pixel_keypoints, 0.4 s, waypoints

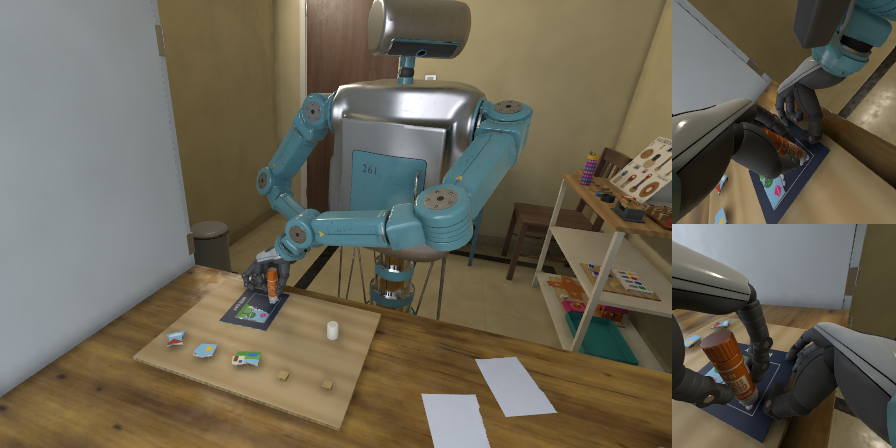R -197 181 907, -16 90 -41, -98 -10 16, 24, tips 16 20 106, 16 74 107, 6 43 74. L -158 158 864, -6 92 39, 86 25 -44, 16, tips 15 -30 124, 24 -60 125, 7 -61 125. Base. Camera 1299, 3 -92 -39

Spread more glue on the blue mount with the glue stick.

R435540501431605502418602501t500500500i500500500m500500501 L435530502439596506432592498t502477492i498512496m499511495 B500500500
